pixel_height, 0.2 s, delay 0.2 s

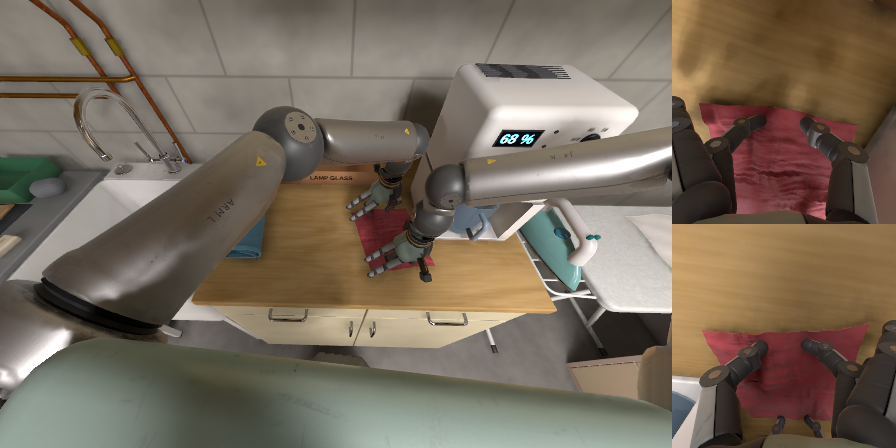R 191 581 293, 1 100 8, -98 2 -19, 38, tips 0 -28 145, 23 103 129, 0 27 146, -23 99 132. L 148 580 486, -1 99 13, 98 -1 19, 39, tips 0 28 145, 23 -103 129, 0 -28 146, -23 -102 130. Base. Head 6 54. Camera 598, 0 81 59, 100 0 0

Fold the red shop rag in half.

R402261013500500500479t500508500i500500500m500496501r500504496 L379210013500500499479t500493500i500500500m500505500r500498499 B500500500
